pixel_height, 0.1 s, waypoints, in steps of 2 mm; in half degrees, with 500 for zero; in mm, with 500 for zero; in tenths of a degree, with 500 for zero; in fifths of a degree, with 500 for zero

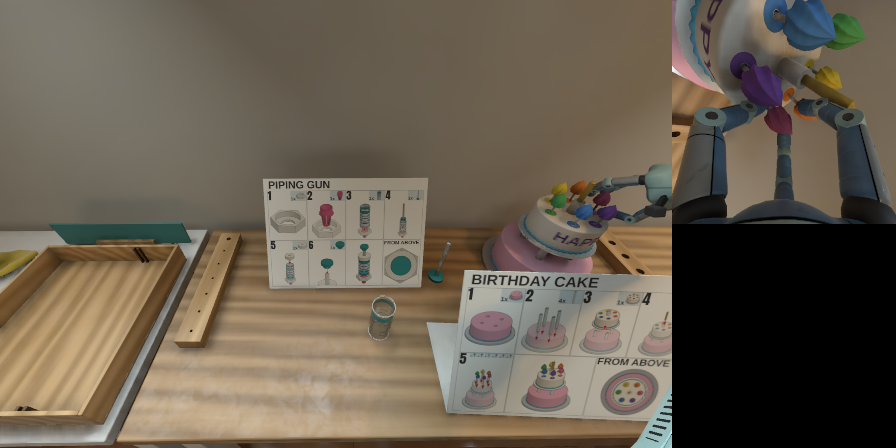R 628 388 518, -29 72 62, -14 -68 72, 41, tips 0 -32 147, 23 14 146, -24 14 146. Base. Head -6 42. Camera 1446, 0 67 74, 100 0 0

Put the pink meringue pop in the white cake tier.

R610194536501500499502t500500500i504502500m497502500 B499500500 E502501
